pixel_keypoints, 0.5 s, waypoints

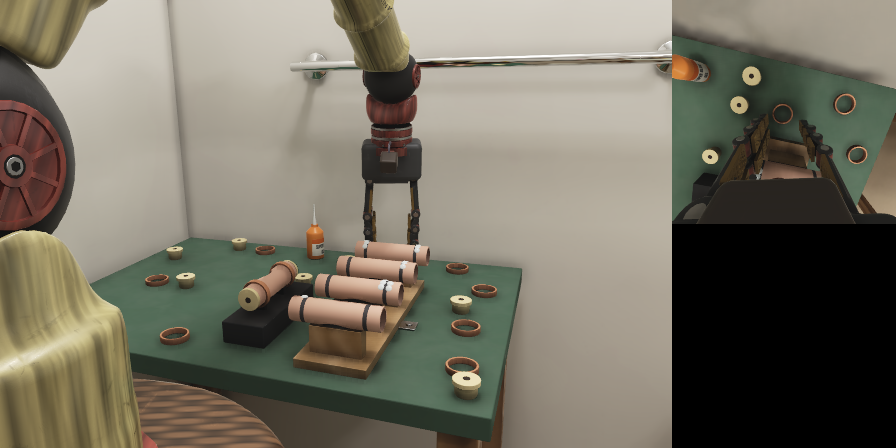R 92 39 956, 3 94 34, 99 0 -10, 49. Camera 336, -2 -97 -26

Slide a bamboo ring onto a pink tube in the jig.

R552449524
